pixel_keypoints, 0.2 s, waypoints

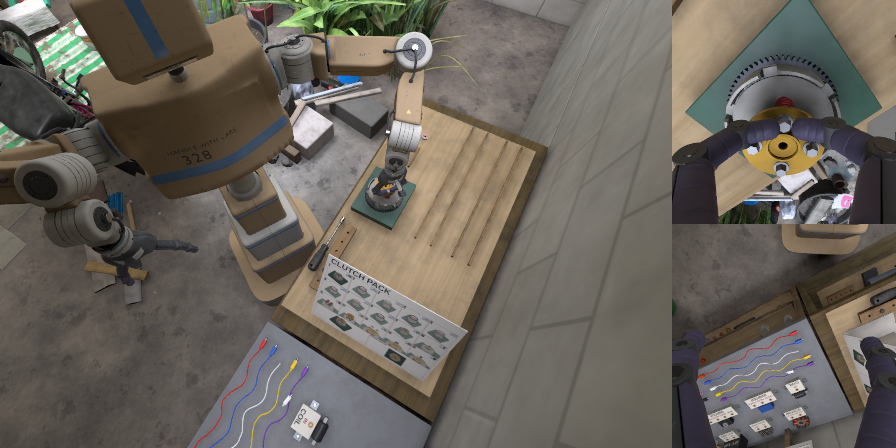R -385 90 724, 4 39 92, 87 -47 16, 126, tips 0 -74 146, 0 74 147. L 181 -110 1128, 4 38 92, -94 33 -10, 8, tips 0 14 130, 0 -11 131. Base. Camera 1961, -4 -39 -92

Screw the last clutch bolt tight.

R292533500 L555424501547457497555445504t500504500i500493500 B500500500
